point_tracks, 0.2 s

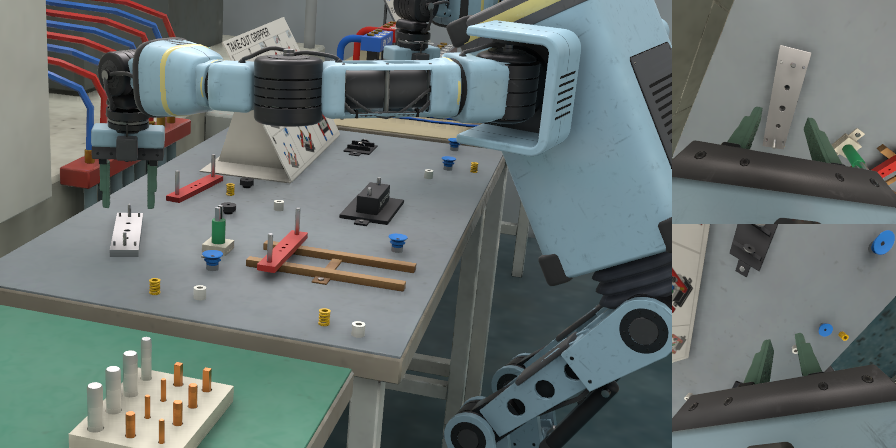R 150 -250 2128, -6 95 32, 89 -9 44, 31. L -336 -39 1646, -6 95 32, 99 2 14, 60. Base. Camera 581, 6 -94 -32
0: (411.6, 46.2, 2.090)
1: (396.2, 104.1, 2.117)
2: (417.3, 103.1, 2.140)
10: (127.6, 126.6, 1.607)
11: (152.7, 199.4, 1.651)
12: (102.7, 198.3, 1.640)
base: (0.000, 0.000, 0.000)

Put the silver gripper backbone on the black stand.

0: (411.5, 46.2, 2.090)
1: (396.1, 104.0, 2.117)
2: (417.3, 103.0, 2.140)
10: (126.7, 142.2, 1.614)
11: (151.8, 214.2, 1.658)
12: (101.9, 213.4, 1.646)
